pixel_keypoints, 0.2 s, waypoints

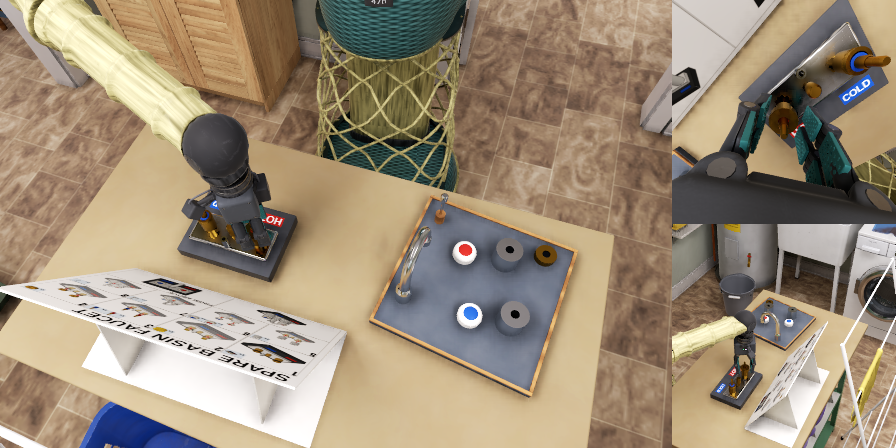R -146 6 868, 7 48 87, -22 -84 49, 44. Camera 834, -7 -49 -87

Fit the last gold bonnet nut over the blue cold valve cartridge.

R399445492
